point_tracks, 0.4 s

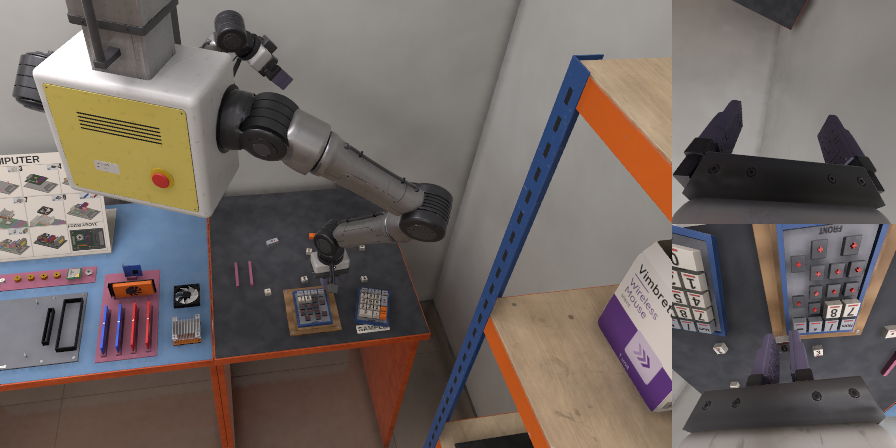R -21 158 1606, -6 71 70, -96 15 -24, 15. L -152 -394 1507, 56 36 75, -43 -65 63, 94. Base. Camera 1298, 7 -71 -70
0: (329.7, 250.7, 1.522)
1: (333.4, 279.0, 1.610)
2: (321.0, 281.2, 1.602)
10: (244.8, 43.6, 1.417)
11: (268.5, 60.4, 1.543)
12: (284.5, 81.6, 1.471)
base: (0.000, 0.000, 0.000)

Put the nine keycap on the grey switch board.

0: (316.8, 261.0, 1.498)
1: (320.3, 289.7, 1.585)
2: (309.2, 290.9, 1.580)
10: (244.8, 43.6, 1.417)
11: (268.4, 60.4, 1.543)
12: (284.5, 81.6, 1.471)
